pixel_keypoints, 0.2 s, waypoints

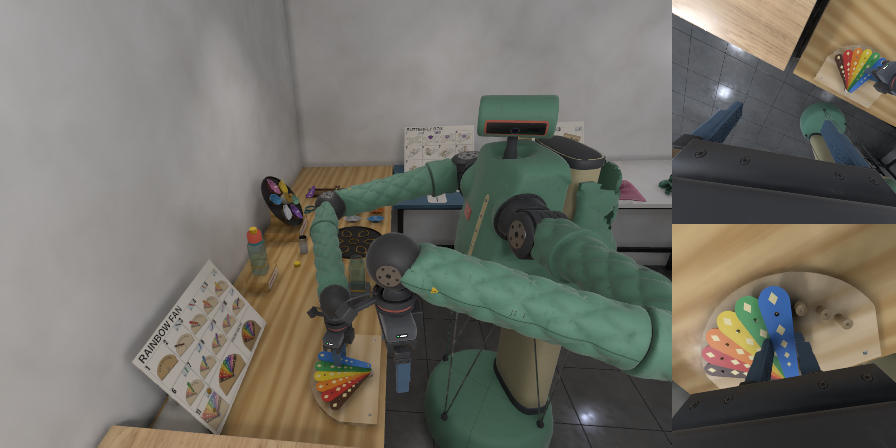R 12 388 1144, 7 88 47, 36 -47 81, 30. L 105 240 706, 7 88 47, -9 -47 88, 110. Base. Camera 934, -7 -88 -47

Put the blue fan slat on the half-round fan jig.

R500651502501706505506690499 L557620500550659500566742500 B500500500
